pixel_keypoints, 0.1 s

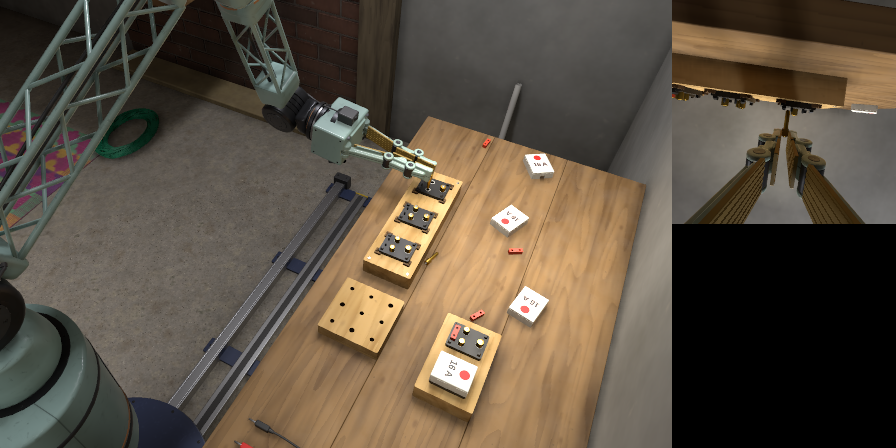R 184 -117 1150, 87 43 -22, 47 -66 58, 9. Base. Camera 886, 0 -66 -75

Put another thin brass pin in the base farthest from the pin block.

R535384501584422504587414499 B500500500
